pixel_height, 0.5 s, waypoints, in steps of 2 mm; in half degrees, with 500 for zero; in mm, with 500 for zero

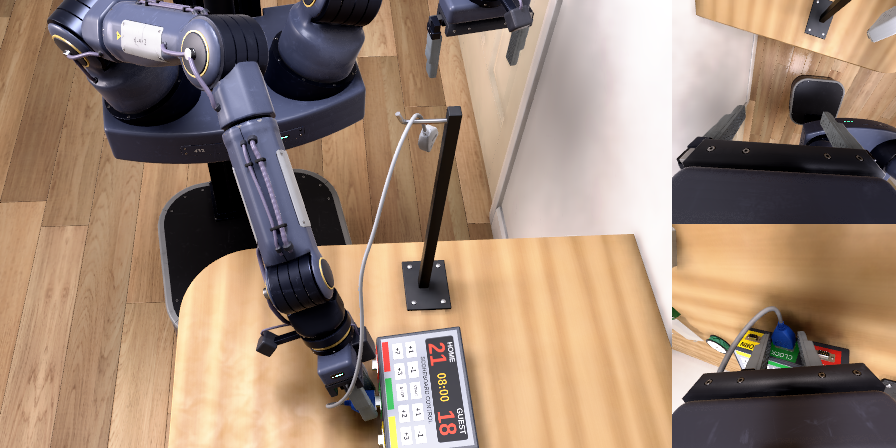R 44 1016 416, 40 85 -35, -2 39 92, 38. L 196 751 816, 0 100 0, -98 0 -22, 110. Camera 1845, 0 82 58, 100 0 0

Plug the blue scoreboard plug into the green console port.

R361390421500500500506 L472060547500500500500
